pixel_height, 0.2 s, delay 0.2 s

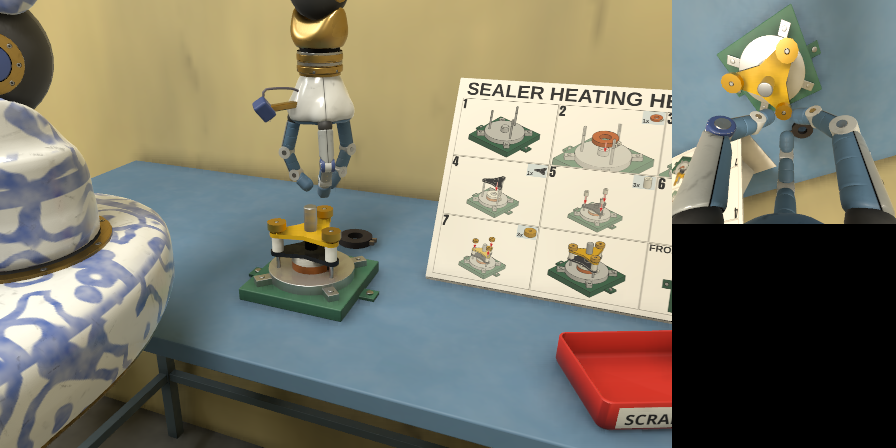R -21 264 766, 0 100 0, -18 0 98, 24, tips 0 -21 146, 18 8 145, -14 12 145. Base. Camera 404, 0 39 92, 100 0 0

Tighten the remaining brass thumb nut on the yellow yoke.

R293179154500430501503t500499500i501502501m496499501 B500500500
